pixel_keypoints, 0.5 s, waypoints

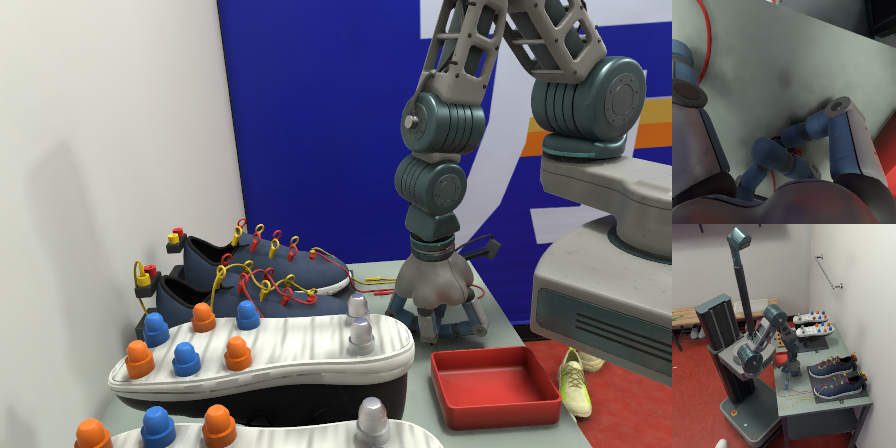R 152 179 780, 12 89 44, -42 45 -79, 83, tips 0 -126 136, 10 0 127, 0 -24 98, -9 0 127. Base. Camera 433, -7 -94 -34

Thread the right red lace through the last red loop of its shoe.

R596575500607643502588711498t500500500i492500501m500500500r508500501 B500500500
